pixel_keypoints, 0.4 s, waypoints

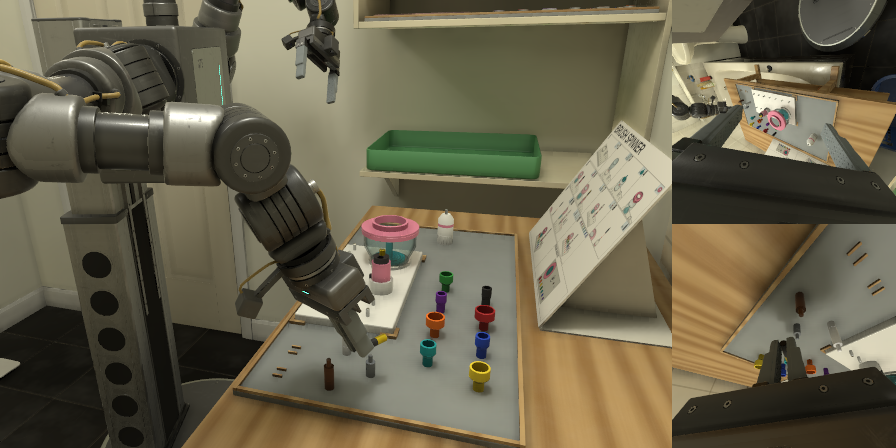R 28 148 640, 43 79 43, -56 -14 81, 9. L -44 -315 1173, -6 96 -28, 54 26 80, 110. Base. Camera 440, -2 -94 -35

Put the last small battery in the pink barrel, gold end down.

R477517527529611552512616531 L483226500 B500500500
